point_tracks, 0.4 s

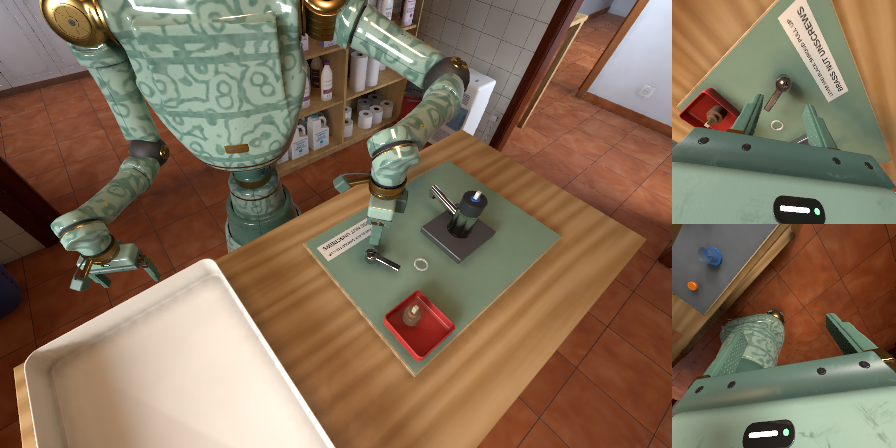R -527 142 791, -3 63 78, -99 11 -12, 110. L 90 9 676, -3 62 78, 22 -76 61, 56. Base. Camera 1505, 3 -63 -78
0: (104.2, 252.3, 0.697)
1: (156.9, 274.7, 0.799)
2: (103.0, 281.6, 0.783)
10: (384.2, 188.1, 0.583)
11: (378.3, 214.1, 0.700)
12: (373.6, 240.6, 0.653)
base: (0.000, 0.000, 0.000)

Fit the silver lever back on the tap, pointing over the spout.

0: (104.2, 252.3, 0.698)
1: (157.0, 274.7, 0.799)
2: (103.0, 281.6, 0.783)
10: (380.6, 203.3, 0.616)
11: (379.6, 226.9, 0.731)
12: (366.6, 250.4, 0.688)
